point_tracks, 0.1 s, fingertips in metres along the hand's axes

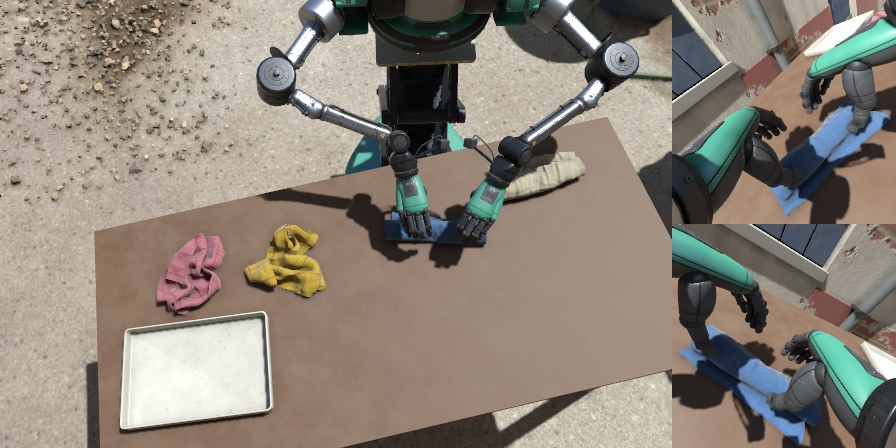R 228 -8 1408, 29 59 76, 3 78 -62, 64, tips 15 7 124, 21 86 125, 4 86 125, -12 87 122, -27 89 109. L 323 -2 1387, -21 54 82, 44 -70 57, 66, tips 15 -6 125, 21 -87 125, 4 -87 125, -13 -88 122, -27 -90 109. Base. Camera 2154, -7 -42 -91
0: (415.1, 190.4, 1.317)
1: (421.5, 207.3, 1.434)
2: (425.9, 232.8, 1.381)
3 thumb: (0.015, 0.007, 0.124)
4 index: (0.021, 0.086, 0.125)
5 middle: (0.004, 0.086, 0.125)
6 ring: (-0.012, 0.087, 0.122)
7 little: (-0.027, 0.089, 0.109)
10: (482.5, 194.6, 1.289)
11: (467.3, 210.5, 1.412)
12: (457.0, 234.0, 1.363)
13 thumb: (0.015, -0.006, 0.125)
14 index: (0.021, -0.087, 0.125)
15 middle: (0.004, -0.087, 0.125)
16 ring: (-0.013, -0.088, 0.122)
17 little: (-0.027, -0.090, 0.109)
base: (0.000, 0.000, 0.000)

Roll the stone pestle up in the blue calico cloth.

0: (412.2, 191.0, 1.316)
1: (419.5, 207.1, 1.433)
2: (424.3, 232.9, 1.381)
4 index: (0.021, 0.087, 0.125)
10: (477.9, 196.1, 1.295)
11: (461.7, 210.8, 1.418)
12: (454.9, 236.2, 1.369)
